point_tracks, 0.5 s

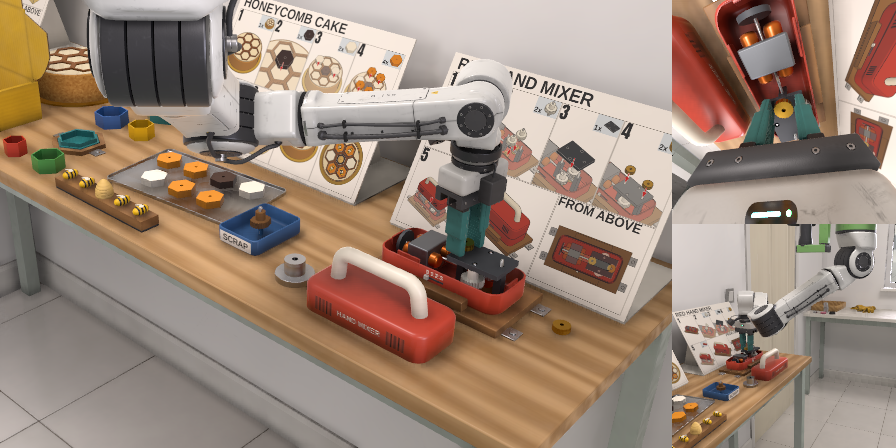R 185 24 1295, -3 88 48, 75 -30 59, 31. Base. Camera 722, 3 -88 -48
0: (473.2, 163.5, 1.238)
1: (452.4, 245.4, 1.280)
2: (476.2, 234.4, 1.310)
base: (0.000, 0.000, 0.000)

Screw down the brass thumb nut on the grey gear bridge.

0: (473.2, 163.6, 1.238)
1: (459.3, 242.3, 1.288)
2: (469.5, 237.6, 1.301)
